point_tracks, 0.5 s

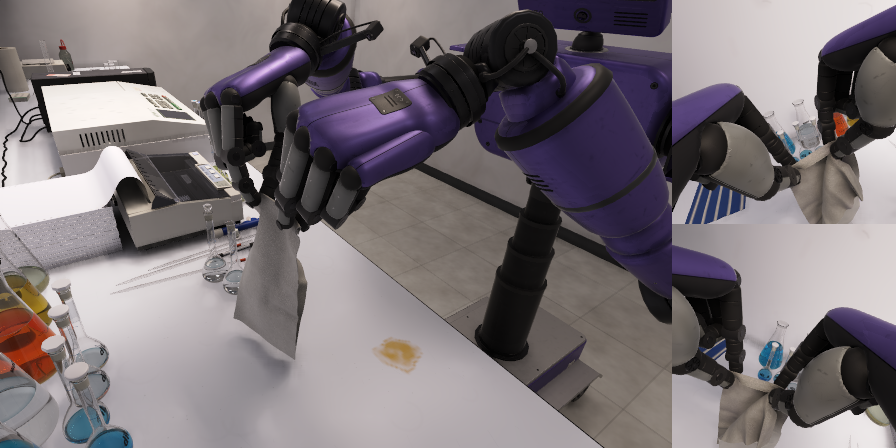R -118 -49 636, 3 99 12, -74 10 -67, 0, tips 27 72 215, 29 97 217, 11 79 110, -18 75 98, -39 73 89. L -57 -12 574, -45 71 55, 77 0 64, 0, tips 26 -67 218, 29 -92 220, 11 -79 110, -18 -75 98, -39 -74 89. Camera 583, 4 -87 -50
0: (255.0, 112.5, 0.622)
1: (264.7, 191.1, 0.643)
2: (253.6, 191.8, 0.630)
3: (0.027, 0.072, 0.215)
4: (0.029, 0.097, 0.217)
5: (0.011, 0.079, 0.110)
6: (-0.018, 0.075, 0.098)
7: (-0.039, 0.073, 0.089)
10: (332.7, 145.6, 0.508)
11: (300.5, 214.8, 0.580)
12: (288.6, 214.7, 0.567)
13: (0.026, -0.067, 0.218)
14: (0.029, -0.092, 0.220)
15: (0.011, -0.079, 0.110)
16: (-0.018, -0.075, 0.098)
17: (-0.039, -0.074, 0.089)

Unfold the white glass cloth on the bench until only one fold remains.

0: (254.0, 95.9, 0.609)
1: (263.9, 176.7, 0.630)
2: (252.6, 177.1, 0.617)
3: (0.030, 0.096, 0.206)
4: (0.033, 0.072, 0.207)
7: (-0.038, 0.073, 0.089)
10: (334.3, 126.2, 0.496)
11: (301.5, 199.4, 0.568)
12: (288.5, 198.8, 0.555)
13: (0.026, -0.059, 0.218)
14: (0.027, -0.106, 0.220)
15: (0.011, -0.078, 0.125)
16: (-0.018, -0.070, 0.114)
17: (-0.037, -0.069, 0.102)
